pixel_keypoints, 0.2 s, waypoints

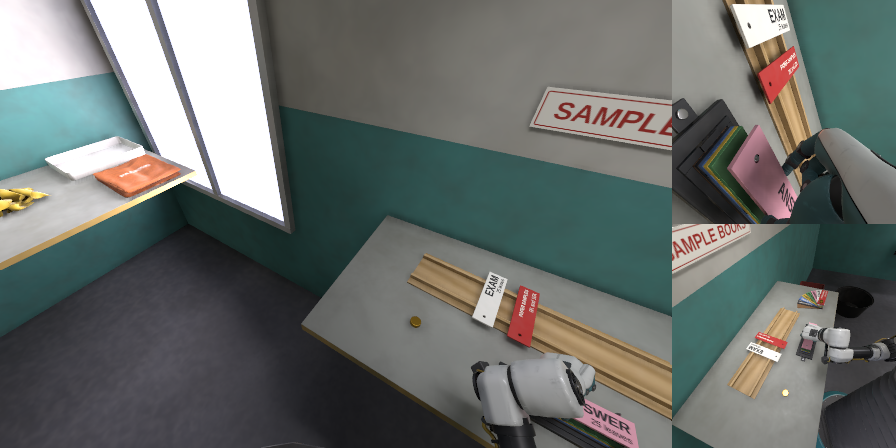R 450 344 526, 48 82 30, 54 -55 64, 29, tips 15 16 124, 16 75 125, 6 45 63, -10 43 56, -22 42 51. Base. Camera 662, 0 -77 -64

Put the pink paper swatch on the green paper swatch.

R708699508723771517723746498t501519497i502482496m500500500r500500500l500500500 B500500500
